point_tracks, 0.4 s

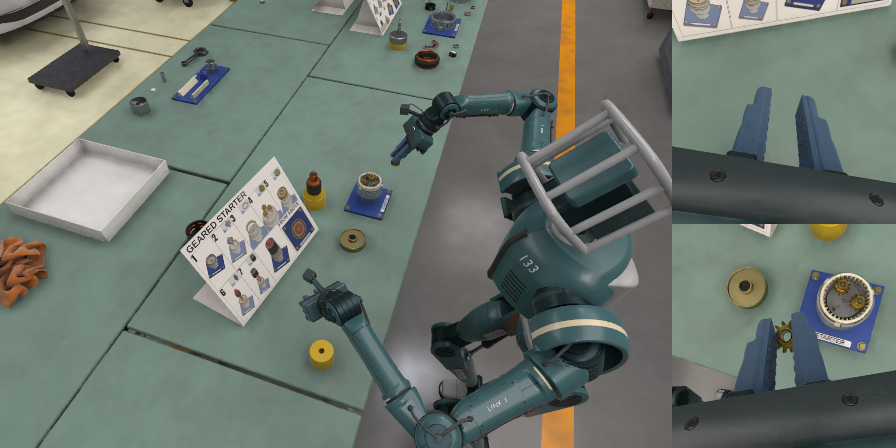R 182 -205 1361, -59 59 55, -14 -74 65, 14. L -61 185 1148, -38 2 93, 83 -43 35, 21. Base. Camera 1171, 0 -66 -75
0: (422.5, 127.5, 1.295)
1: (396.3, 159.2, 1.350)
2: (393.8, 152.0, 1.372)
10: (328.3, 301.7, 1.037)
11: (318.1, 291.3, 1.155)
12: (304.3, 299.1, 1.141)
base: (0.000, 0.000, 0.000)

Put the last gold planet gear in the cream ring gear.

0: (403.9, 140.9, 1.383)
1: (379.0, 167.3, 1.447)
2: (378.3, 163.2, 1.460)
10: (328.2, 301.6, 1.037)
11: (318.0, 291.3, 1.155)
12: (304.3, 299.1, 1.141)
